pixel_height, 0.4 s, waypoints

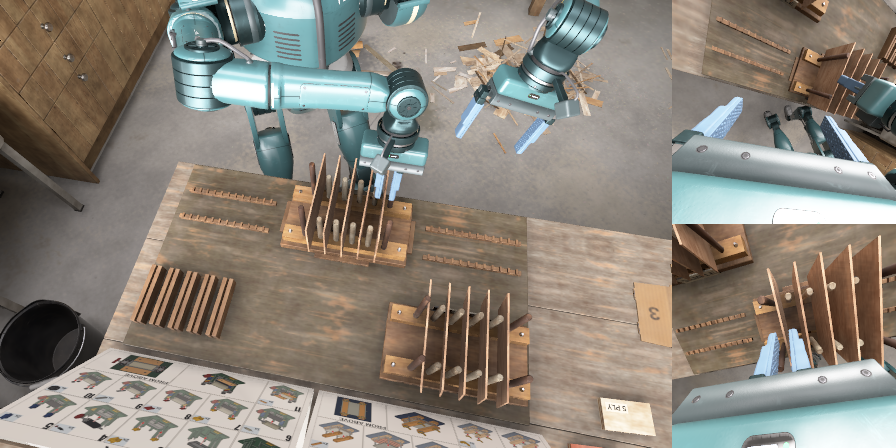R 93 688 407, -6 97 -25, -98 -1 19, 16. L 274 599 465, -28 94 -19, -96 -27 9, 110. Base. Camera 874, 0 90 44, 100 0 0

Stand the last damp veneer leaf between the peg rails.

R371163238500500500544 L491137275 B500500500
